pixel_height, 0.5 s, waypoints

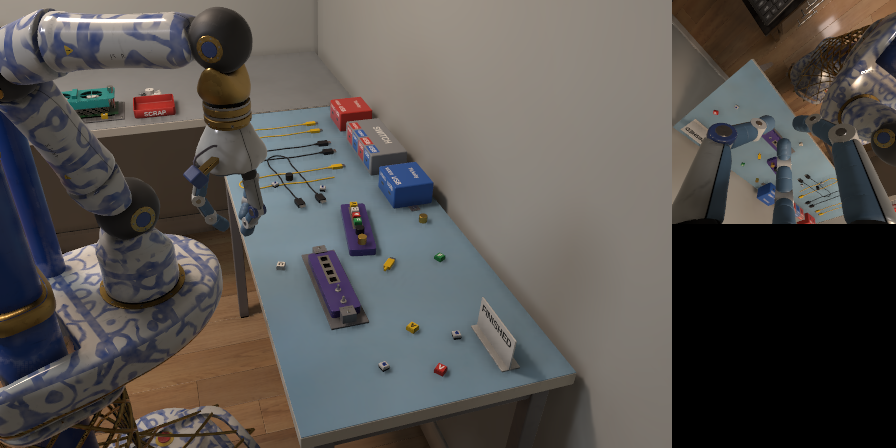R -133 468 711, 0 100 0, -66 0 75, 24, tips 0 -20 147, 17 10 147, -17 10 147. Base. Camera 806, 1 55 83, 100 -1 0

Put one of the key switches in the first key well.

R237218339500500500502t500500500i501501501m499501501 B493475500
